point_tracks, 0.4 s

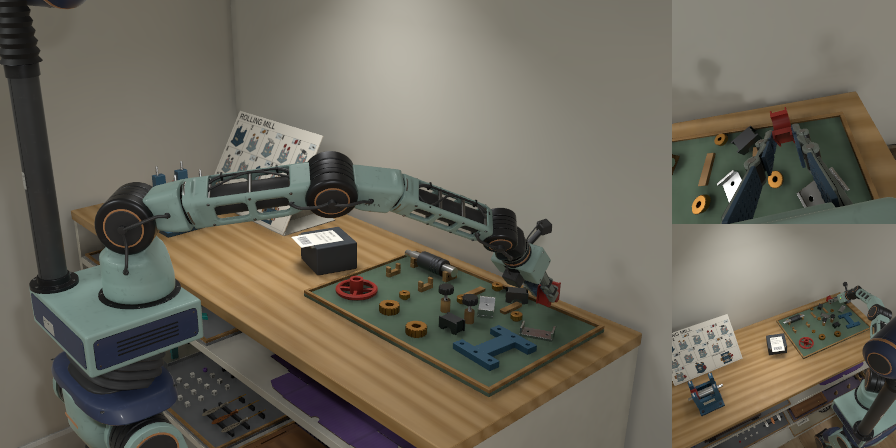R 449 145 1711, 49 47 73, 73 25 -64, 29. Base. Camera 830, -1 -93 -36
0: (524.7, 265.7, 1.623)
1: (531.9, 286.3, 1.726)
2: (551.9, 293.1, 1.695)
base: (0.000, 0.000, 0.000)

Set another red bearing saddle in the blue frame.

0: (524.5, 264.6, 1.622)
1: (534.2, 285.8, 1.722)
2: (549.7, 291.1, 1.698)
